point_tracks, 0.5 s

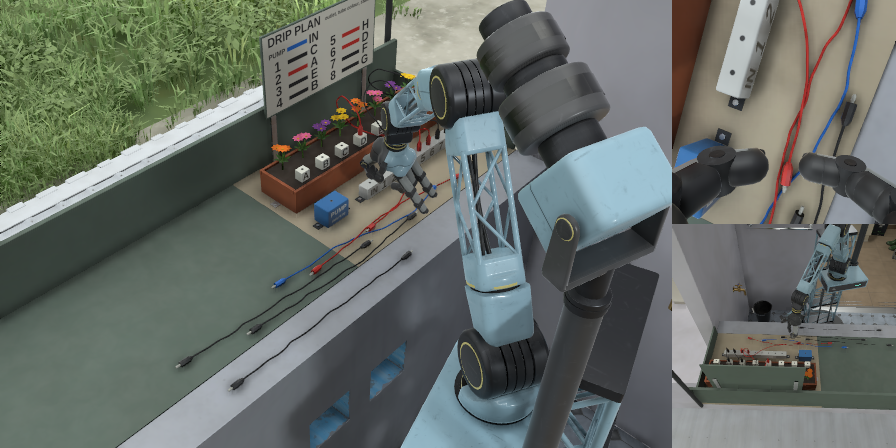R 138 -109 2029, -6 53 84, 87 45 -22, 22, tips 0 -24 158, 30 122 159, 0 22 160, -30 124 157. Camera 2276, 0 -76 -65
0: (391.6, 155.8, 1.928)
1: (379.2, 179.5, 2.034)
2: (393.0, 186.3, 2.025)
3: (0.000, -0.024, 0.158)
4: (0.030, 0.122, 0.159)
5: (0.000, 0.022, 0.160)
6: (-0.030, 0.124, 0.157)

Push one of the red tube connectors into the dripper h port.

0: (374.6, 176.9, 1.963)
1: (364.1, 210.1, 2.046)
2: (376.4, 216.6, 2.027)
4: (0.030, 0.126, 0.156)
6: (-0.030, 0.125, 0.157)
